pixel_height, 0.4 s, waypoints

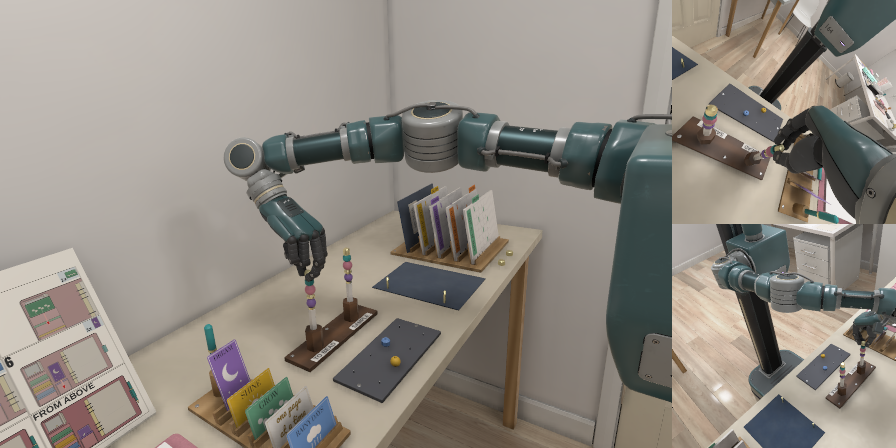R -76 316 693, -1 100 1, 78 1 -63, 8, tips 15 35 125, 24 58 126, 6 57 127, -10 40 66, -21 39 60. Base. Camera 480, -3 32 95, 100 8 0

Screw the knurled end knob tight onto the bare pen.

R307270163499558501492t501514495i499496498m499493496r500501497l501500497 B500500500
